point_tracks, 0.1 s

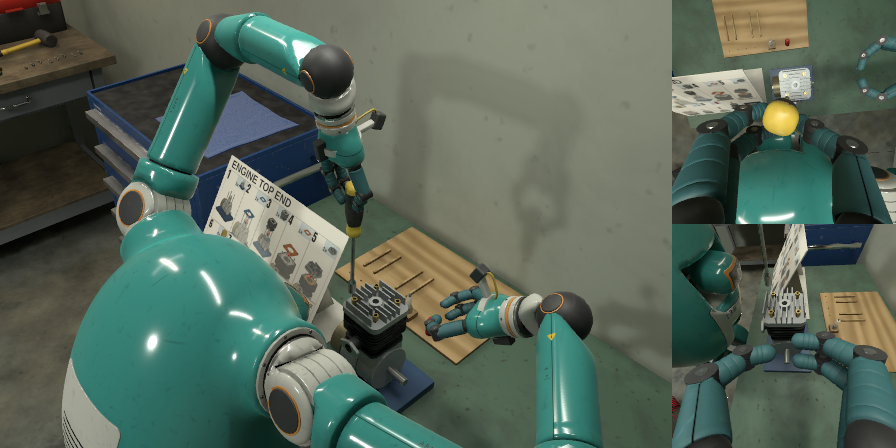R 170 150 1021, -59 10 80, 71 -41 57, 16, tips 0 -17 129, 12 16 130, -12 16 131. L 24 -43 1002, 16 71 69, 53 53 -66, 19, tips 0 19 145, 12 -23 147, -12 -12 144. Base. Camera 1017, 0 -80 -60
0: (495.5, 315.3, 0.924)
1: (430.9, 318.9, 1.010)
2: (444.1, 308.3, 1.031)
3: (0.000, -0.017, 0.129)
4: (0.012, 0.016, 0.130)
5: (-0.012, 0.016, 0.131)
10: (338.7, 137.6, 0.919)
11: (356.5, 203.0, 0.989)
12: (343.4, 190.8, 1.015)
13: (0.000, 0.019, 0.145)
14: (0.012, -0.023, 0.147)
15: (-0.012, -0.012, 0.144)
base: (0.000, 0.000, 0.000)

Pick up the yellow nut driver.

0: (495.6, 314.9, 0.924)
1: (430.9, 318.6, 1.010)
2: (444.2, 308.0, 1.031)
3: (0.000, -0.018, 0.129)
5: (-0.012, 0.016, 0.130)
10: (337.5, 139.8, 0.914)
11: (352.9, 203.1, 0.989)
12: (344.7, 195.5, 1.005)
13: (0.000, 0.005, 0.140)
14: (0.012, -0.004, 0.141)
15: (-0.012, -0.011, 0.143)
